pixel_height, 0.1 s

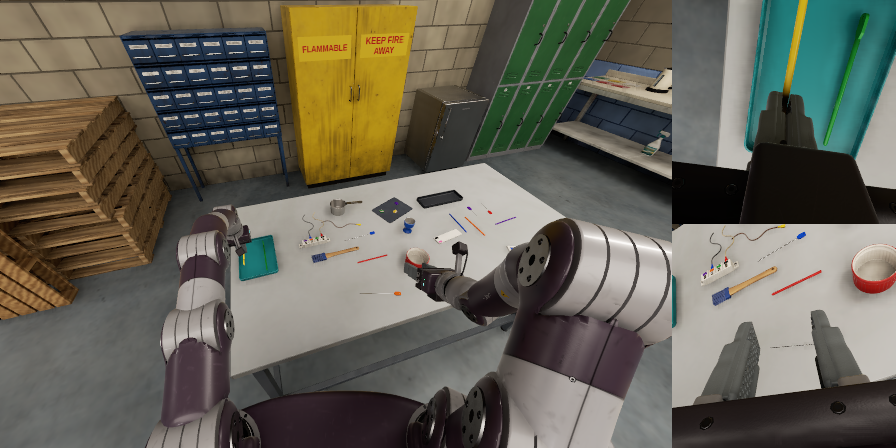R 224 555 410, -24 57 78, 97 21 14, 45. L -363 725 627, -7 97 22, 95 0 30, 5. Base. Camera 813, 0 69 73, 100 0 0

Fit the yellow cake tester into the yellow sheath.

R416268258 L245252062501498500495 B500500500
